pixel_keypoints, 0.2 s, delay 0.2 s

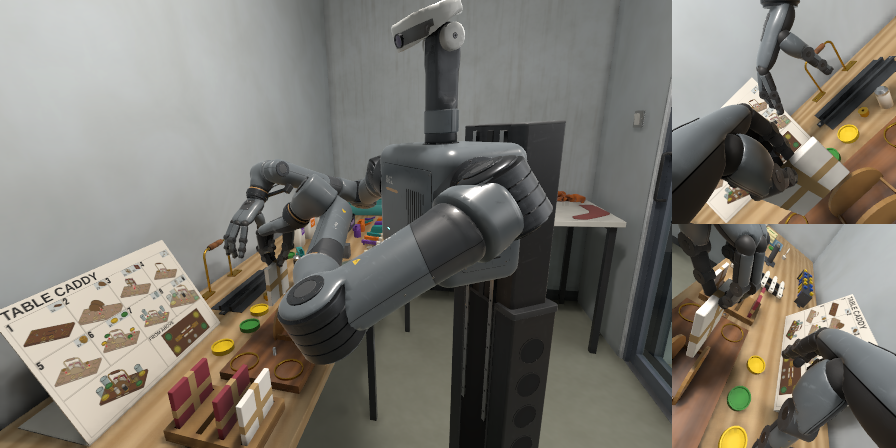R -240 64 973, 6 96 27, -50 27 -82, 96, tips 17 -12 122, 29 106 124, 6 107 125, -18 107 121. L -150 90 847, -10 94 33, 89 23 -39, 7, tips 17 -37 123, 25 -62 124, 6 -58 125, -13 -42 57. Base. Camera 545, -6 -96 -27

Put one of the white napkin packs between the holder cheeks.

R411471500430522500402542500t500500500i500500500m500500500r500500500 L452490540452557540446554537t501491498i500505499m500507497r500499499 B500500500
